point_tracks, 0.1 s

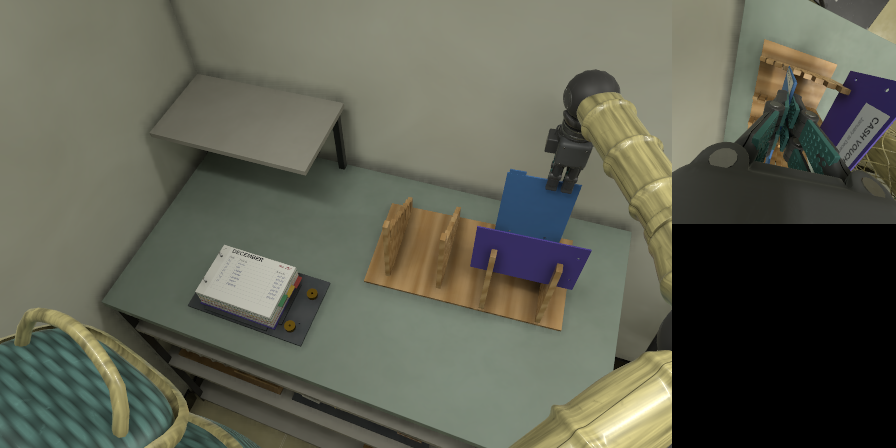R 462 -85 1114, 11 58 81, -33 78 -53, 2. Base. Camera 1213, -11 -58 -80
0: (574.0, 140.3, 1.018)
1: (560.1, 177.5, 1.120)
2: (558.9, 185.6, 1.108)
base: (0.000, 0.000, 0.000)

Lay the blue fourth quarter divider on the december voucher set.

0: (577.2, 131.9, 1.001)
1: (562.6, 170.8, 1.103)
2: (561.5, 178.1, 1.092)
